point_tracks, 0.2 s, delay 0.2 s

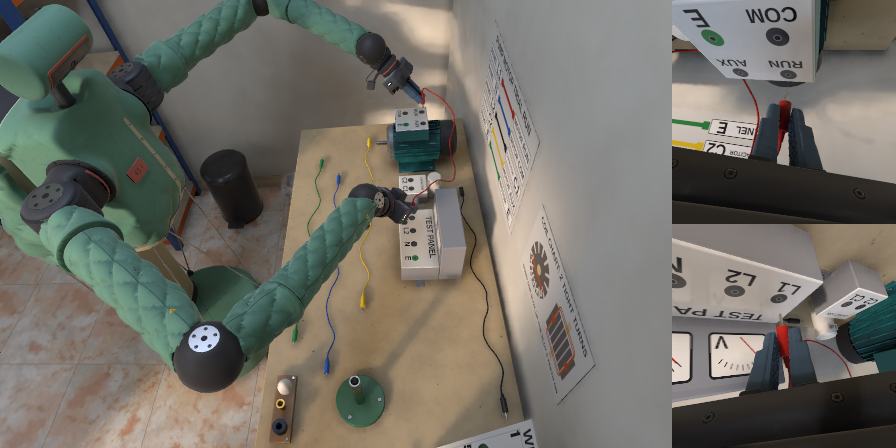R 207 -45 1189, 65 5 76, -60 -57 56, 11. L 259 -392 1326, 75 59 31, 38 -76 53, 11. Base. Camera 1842, -13 -61 -78
0: (385.3, 203.5, 1.099)
1: (413.7, 210.1, 1.181)
2: (405.8, 203.8, 1.198)
10: (391.4, 69.0, 1.289)
11: (420.1, 93.2, 1.334)
12: (417.3, 99.3, 1.318)
base: (0.000, 0.000, 0.000)

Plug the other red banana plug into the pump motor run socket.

0: (384.6, 205.7, 1.107)
1: (411.6, 210.9, 1.192)
2: (406.6, 206.9, 1.203)
10: (391.0, 71.4, 1.296)
11: (419.2, 96.5, 1.338)
12: (417.4, 100.4, 1.327)
